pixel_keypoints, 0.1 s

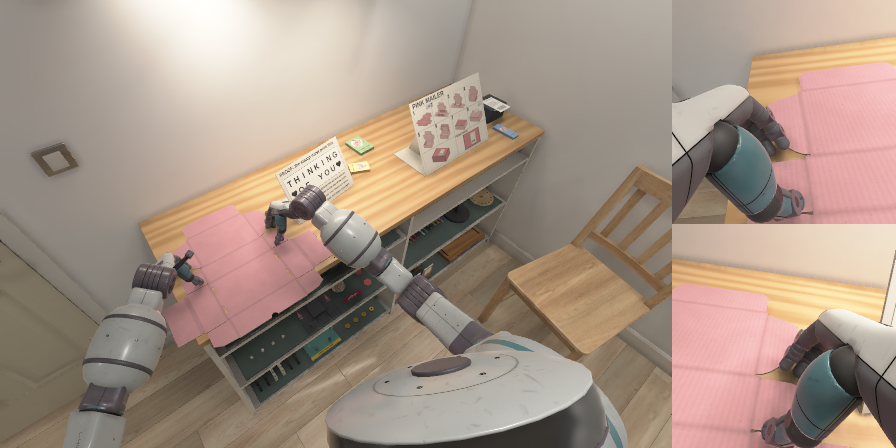R -220 29 1254, -32 76 57, -41 -65 64, 67, tips 22 15 153, 30 101 155, 6 103 155. L -467 163 1141, 30 40 87, 76 45 -47, 57, tips 21 -20 153, 30 -96 155, 6 -98 155. Base. Camera 1839, -1 -66 -75

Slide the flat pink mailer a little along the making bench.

R449478490445529492438508487t500501500i500500500m498499501 L332567489365591490353576488t500500500i500500500m498501501 B500500500
